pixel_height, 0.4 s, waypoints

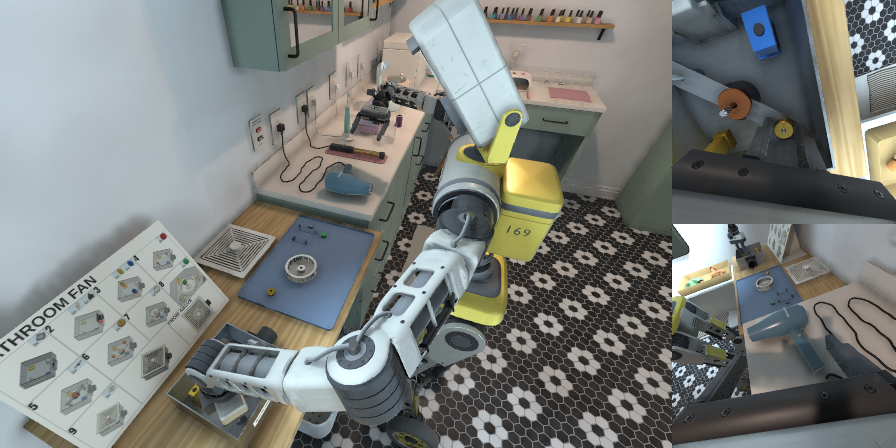R 117 532 1193, -44 57 -69, -85 0 53, 110. L -211 723 251, 0 100 0, 56 0 -83, 32. Base. Camera 773, 0 64 76, 100 0 0

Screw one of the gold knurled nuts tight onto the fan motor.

R365133241 L236409049499404500500 B500500500
